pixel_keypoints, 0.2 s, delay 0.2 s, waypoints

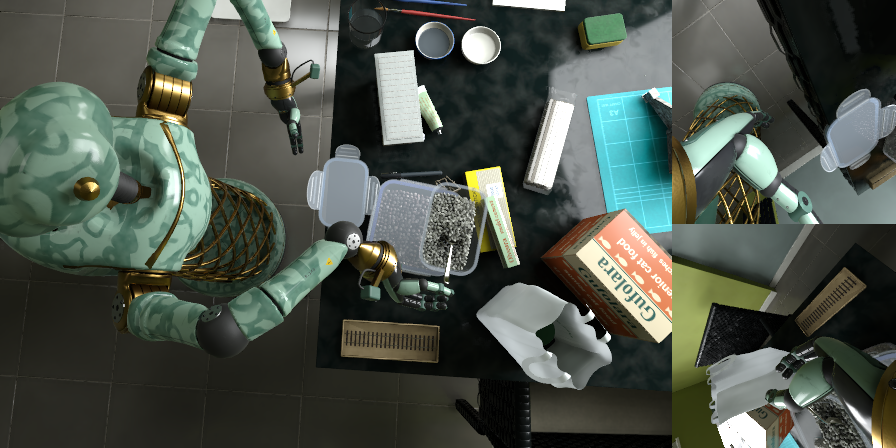R 173 120 826, 98 20 -3, -8 52 85, 25, tips 11 20 104, 18 58 106, 4 58 105. L -82 -162 1093, 19 98 -8, 1 -8 -100, 81, tips 13 31 89, 18 -110 90, 3 -111 91. Camera 1083, -1 -11 -99

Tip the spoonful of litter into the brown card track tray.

R529567509604586513597605504t500500500i501500500m500500500 L451306500460378500462394500t500500500i500500500m500500500
